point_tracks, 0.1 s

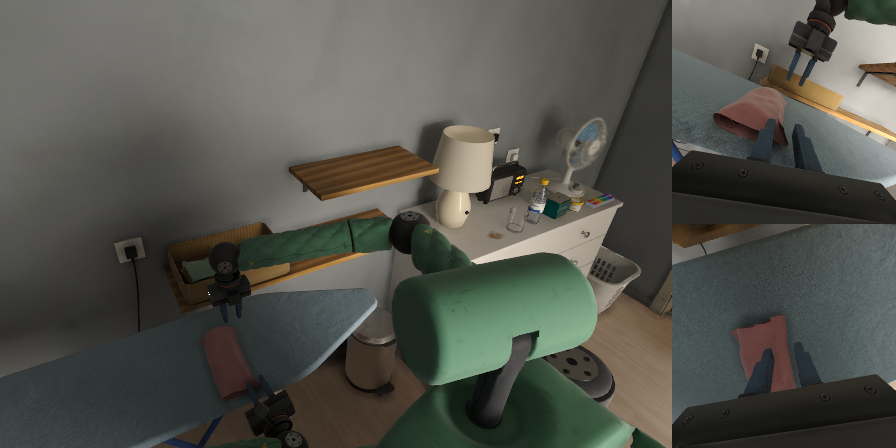R -304 267 1262, -4 85 53, 86 -24 45, 29. L -209 419 1133, -50 -48 72, 86 -38 35, 25. Base. Camera 975, 4 -85 -53
0: (227.5, 282.7, 1.199)
1: (222.9, 317.3, 1.251)
2: (239.2, 311.7, 1.273)
10: (273.5, 419.6, 1.046)
11: (263.0, 378.5, 1.141)
12: (247.2, 387.2, 1.125)
base: (0.000, 0.000, 0.000)

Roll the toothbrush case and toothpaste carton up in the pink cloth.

0: (227.5, 282.7, 1.199)
1: (222.9, 317.3, 1.252)
2: (239.2, 311.7, 1.274)
10: (272.7, 417.3, 1.054)
11: (261.9, 376.9, 1.148)
12: (247.2, 385.0, 1.133)
